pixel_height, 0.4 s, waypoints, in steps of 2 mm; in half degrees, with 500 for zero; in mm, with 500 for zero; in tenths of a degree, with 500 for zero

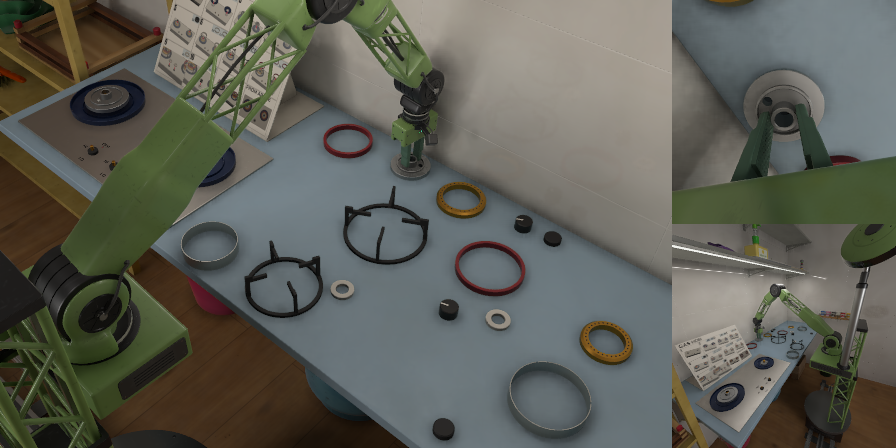R 194 1193 1451, 0 100 0, -77 0 -64, 30. Base. Camera 2077, 0 70 72, 100 0 0

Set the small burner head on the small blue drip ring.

R410145468500501500470 B500500500
